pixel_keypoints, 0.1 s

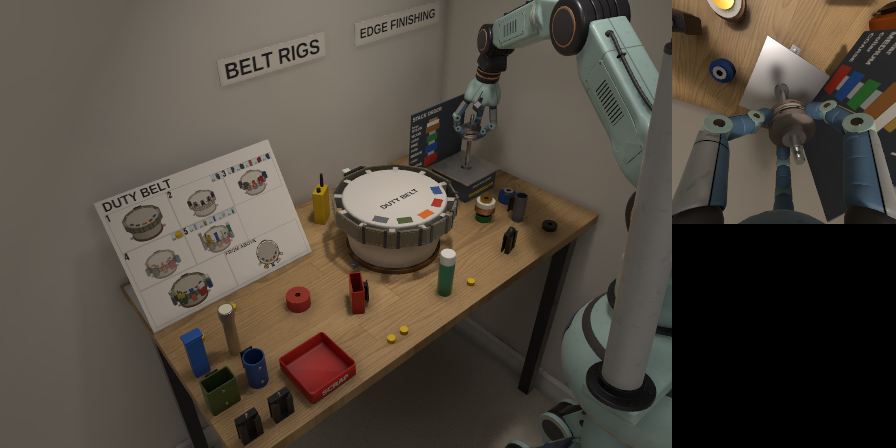R 377 -257 1411, -4 75 67, -61 -55 57, 46, tips 0 -23 145, 31 17 146, -31 16 146. Camera 832, -4 -81 -59

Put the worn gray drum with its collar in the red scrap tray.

R644289498644357497629347493t500509496i483492494m517491494
